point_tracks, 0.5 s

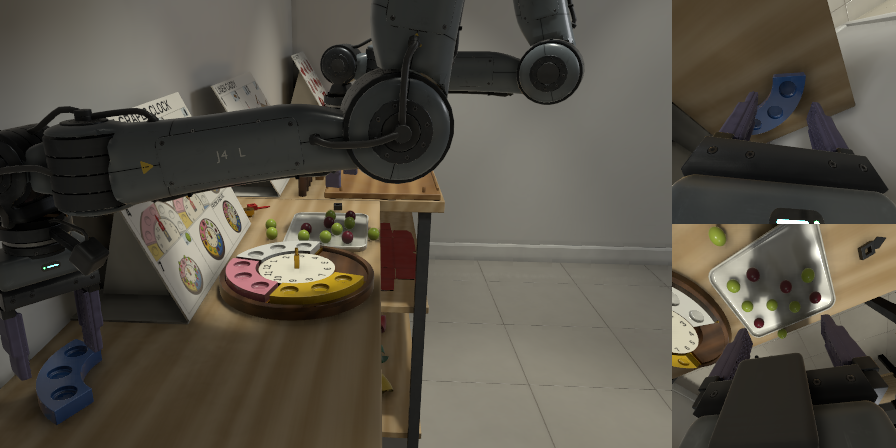R 12 -97 1129, 0 94 33, 33 -31 89, 94. L -303 138 630, 0 94 33, -69 24 -68, 66. Base. Camera 403, 0 -94 -33
0: (341.4, 111.5, 1.089)
1: (331.5, 180.5, 1.078)
2: (350.1, 166.8, 1.180)
10: (38.2, 247.2, 0.590)
11: (14.7, 365.6, 0.601)
12: (95.1, 335.3, 0.659)
base: (0.000, 0.000, 0.000)

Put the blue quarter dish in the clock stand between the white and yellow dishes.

0: (341.3, 111.4, 1.090)
1: (331.4, 180.5, 1.078)
2: (350.0, 166.8, 1.180)
10: (38.6, 253.9, 0.593)
11: (13.7, 369.5, 0.607)
12: (97.0, 342.8, 0.658)
